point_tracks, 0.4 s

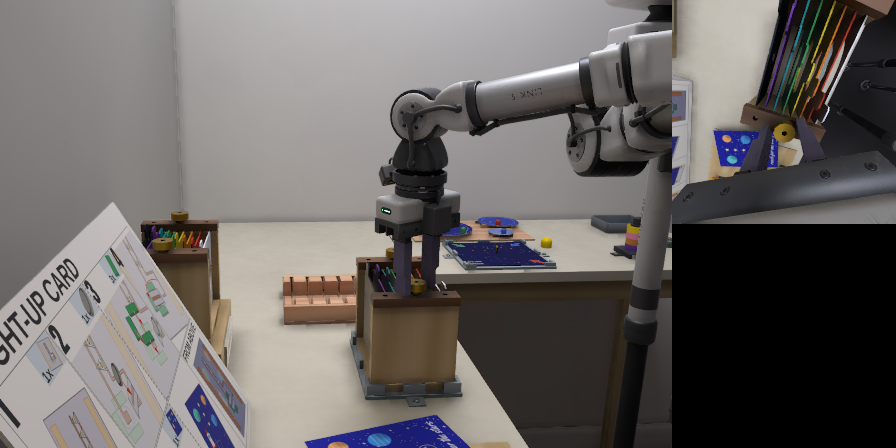R 108 78 901, -1 97 26, 80 -15 58, 35. Base. Camera 454, 1 -97 -24
0: (418.2, 193.9, 0.871)
1: (399.5, 285.1, 0.885)
2: (429.5, 276.9, 0.917)
base: (0.000, 0.000, 0.000)

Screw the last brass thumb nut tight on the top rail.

0: (418.2, 193.9, 0.871)
1: (408.6, 282.6, 0.895)
2: (421.0, 279.3, 0.908)
